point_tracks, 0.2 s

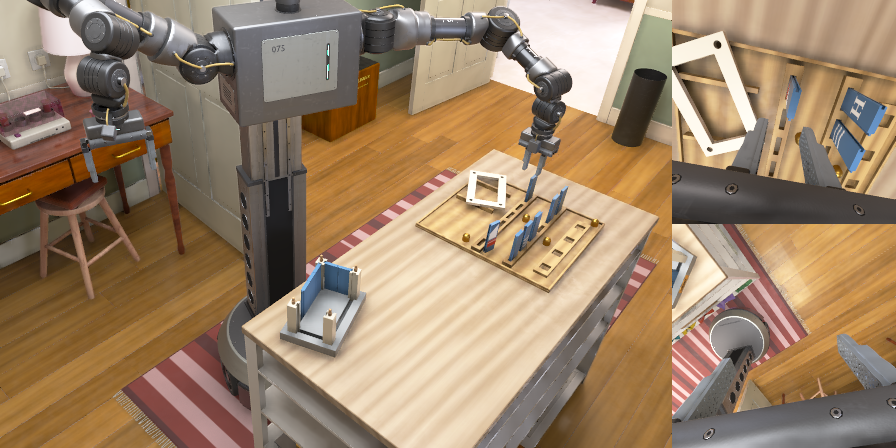R -451 -116 1276, -3 79 61, -89 25 -37, 110. L 621 -176 1901, -4 80 60, 74 43 -52, 35. Base. Camera 1141, 3 -79 -61
0: (111.7, 117.4, 1.203)
1: (153.5, 161.8, 1.300)
2: (90.8, 175.0, 1.252)
10: (540.3, 134.0, 1.829)
11: (539.0, 170.9, 1.887)
12: (523.1, 164.3, 1.915)
base: (0.000, 0.000, 0.000)

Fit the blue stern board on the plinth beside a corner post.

0: (111.6, 117.5, 1.203)
1: (153.4, 161.9, 1.300)
2: (90.7, 175.1, 1.252)
10: (544.6, 132.7, 1.838)
11: (543.4, 169.3, 1.896)
12: (527.5, 162.8, 1.925)
